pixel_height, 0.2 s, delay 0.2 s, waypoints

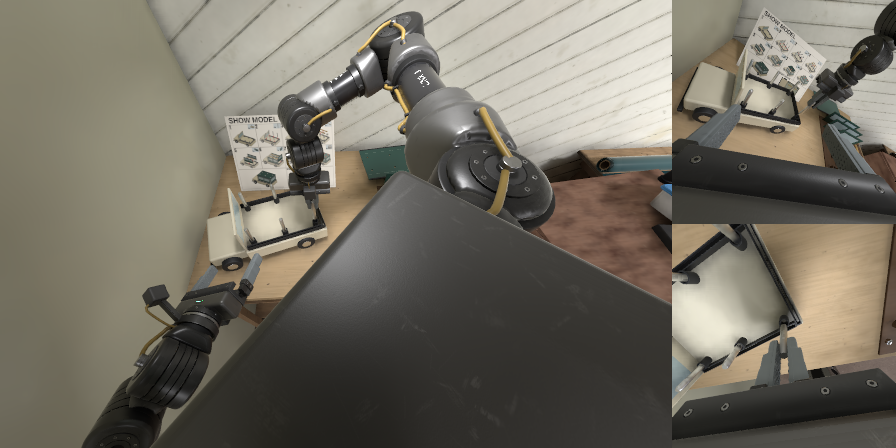R -74 577 442, 0 100 0, 100 0 7, 11. L -223 470 191, 7 38 92, 93 -36 8, 110. Base. Head -52 57. Camera 787, 0 84 54, 100 0 0

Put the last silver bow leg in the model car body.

R312207190500500499489 L232266316500500500500 B500500500 E500500
